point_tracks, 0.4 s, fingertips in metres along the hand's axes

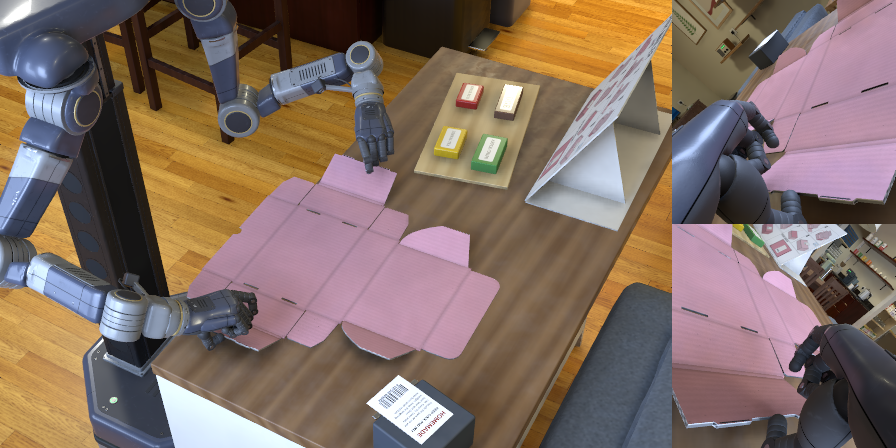R -173 187 1701, 38 58 72, 80 -60 6, 28, tips 16 17 106, 16 78 108, 6 44 74, -10 40 66, -21 39 60. L 68 -109 2009, 9 93 35, -3 -35 94, 28, tips 16 -18 106, 16 -77 107, 6 -44 75, -10 -41 66, -21 -39 59. Base. Camera 1320, -4 -73 -68
0: (203.4, 294.0, 1.614)
1: (225.2, 338.2, 1.700)
2: (247.3, 321.5, 1.702)
3 thumb: (0.016, 0.017, 0.106)
4 index: (0.016, 0.078, 0.108)
5 middle: (0.006, 0.044, 0.074)
6 ring: (-0.010, 0.040, 0.066)
7 little: (-0.021, 0.039, 0.060)
10: (363.0, 113.8, 1.967)
11: (367.2, 166.7, 2.032)
12: (368.6, 173.7, 1.987)
13 thumb: (0.016, -0.018, 0.106)
14 index: (0.016, -0.077, 0.107)
15 middle: (0.006, -0.044, 0.075)
16 ring: (-0.010, -0.041, 0.066)
17 little: (-0.021, -0.039, 0.059)
base: (0.000, 0.000, 0.000)

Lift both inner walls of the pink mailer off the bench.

0: (209.4, 277.3, 1.615)
1: (231.0, 322.3, 1.700)
2: (252.8, 306.0, 1.703)
3 thumb: (0.021, 0.018, 0.105)
4 index: (0.015, 0.077, 0.107)
7 little: (-0.021, 0.039, 0.059)
10: (357.4, 111.6, 1.940)
11: (362.2, 165.2, 2.005)
12: (363.5, 172.1, 1.961)
13 thumb: (0.021, -0.018, 0.105)
14 index: (0.016, -0.078, 0.107)
